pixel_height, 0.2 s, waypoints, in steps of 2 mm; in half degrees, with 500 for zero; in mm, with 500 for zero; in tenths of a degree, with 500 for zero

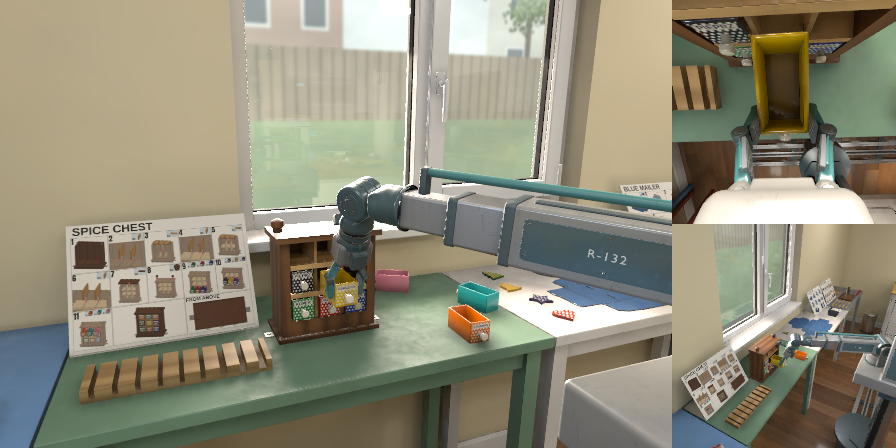R 17 364 942, -13 93 35, 94 0 34, 53. Base. Camera 1318, 0 23 97, 100 0 0

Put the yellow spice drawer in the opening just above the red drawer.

R343286477500500500490
